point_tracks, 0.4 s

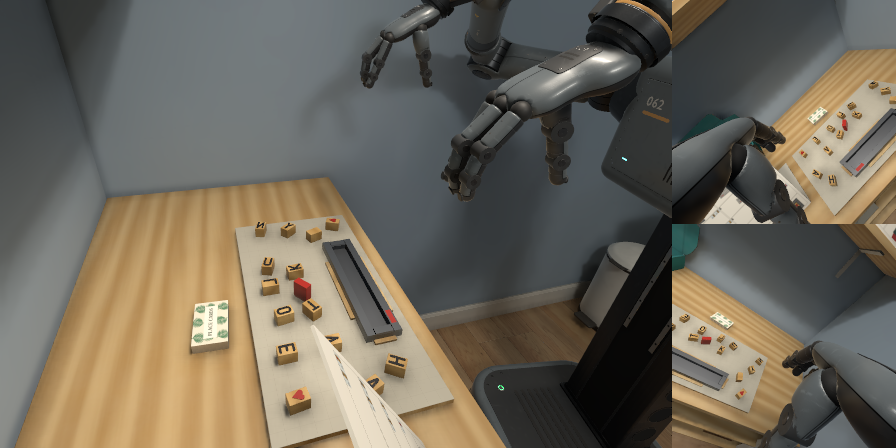R 121 -281 764, -4 84 53, -99 3 -13, 96, tips 17 -13 122, 29 106 124, 6 107 125, -18 107 121. L 183 -53 416, -4 84 53, 99 -3 13, 96, tips 17 13 122, 29 -106 123, 6 -107 125, -18 -107 121. Base. Camera 509, 4 -84 -53
0: (405.6, 9.6, 0.700)
1: (425.7, 79.8, 0.771)
2: (368.0, 78.8, 0.756)
3: (0.017, -0.013, 0.122)
4: (0.029, 0.106, 0.124)
5: (0.006, 0.107, 0.125)
6: (-0.018, 0.107, 0.121)
10: (543.6, 52.0, 0.352)
11: (556.8, 172.7, 0.423)
12: (454.8, 174.2, 0.409)
13: (0.017, 0.013, 0.122)
14: (0.029, -0.106, 0.123)
15: (0.006, -0.107, 0.125)
16: (-0.018, -0.107, 0.121)
base: (0.000, 0.000, 0.000)

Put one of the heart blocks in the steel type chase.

base: (0.009, 0.000, 0.019)
